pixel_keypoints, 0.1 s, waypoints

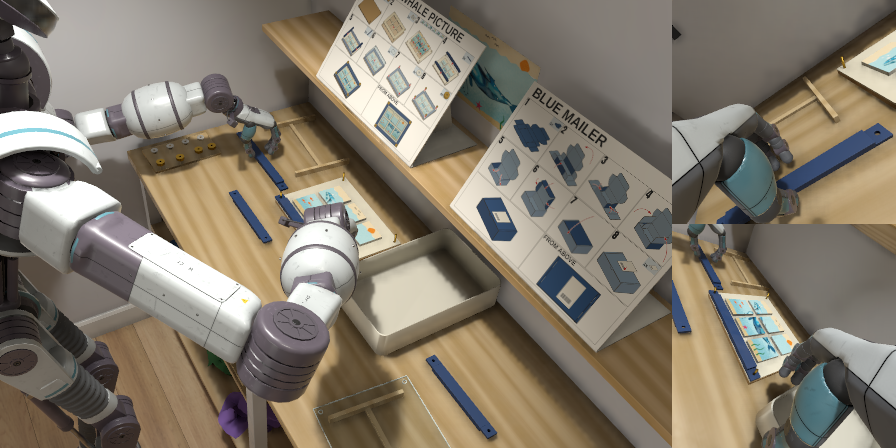R -4 86 1679, -6 73 68, 42 -60 68, 77, tips 22 9 153, 34 107 155, 9 106 155. L -228 -225 2130, -4 72 69, -87 31 -38, 37, tips 21 -29 153, 34 -87 155, 9 -87 154. Base. Camera 1342, 5 -73 -68

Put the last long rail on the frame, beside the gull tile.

R501497500488572498507532501t500500500i500500500m500500500 L423348506418400507432393505t500500500i500500500m500501500 B500500500
